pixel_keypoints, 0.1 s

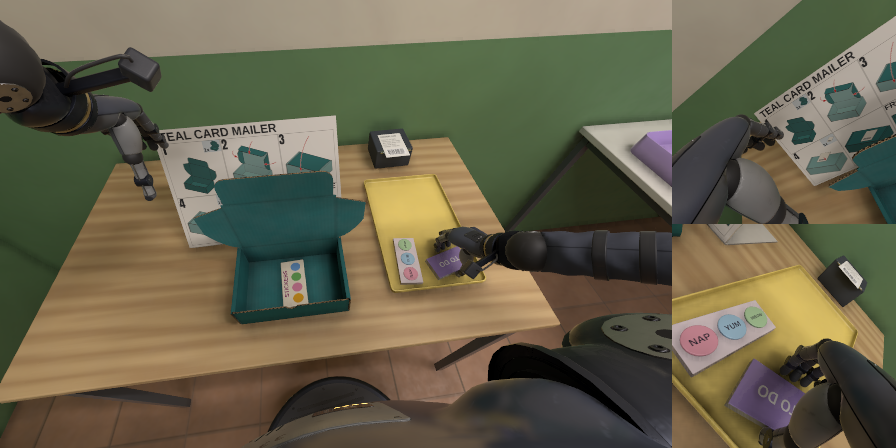R 289 90 691, 1 59 81, -40 -74 54, 63, tips 15 8 124, 21 86 125, 4 86 125, -13 86 122, -27 86 110. L -284 -92 423, 0 59 80, 25 78 -57, 96, tips 15 12 123, 21 -106 124, 4 -106 125, -13 -107 122, -28 -104 102. Base. Head -15 54. Camera 1412, 0 -59 -81

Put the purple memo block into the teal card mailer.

R628513504618567514605538494t500511500i500489500m500488500r500490500l500492499 L265297500 B500500500
